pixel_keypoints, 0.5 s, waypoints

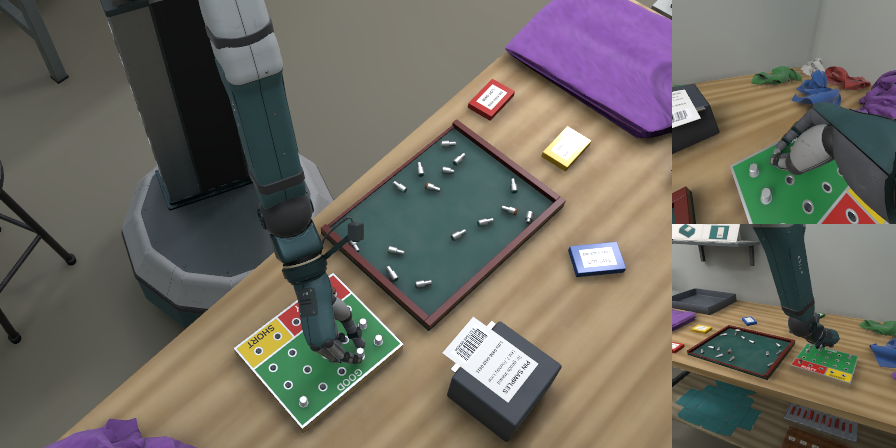R 31 187 1169, 57 56 60, -24 81 -53, 1, tips 14 35 125, 16 58 125, 6 44 66. Camera 1133, -1 -54 -84

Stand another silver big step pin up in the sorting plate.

R472628503521680502518695504t501506499i500495499m500500500
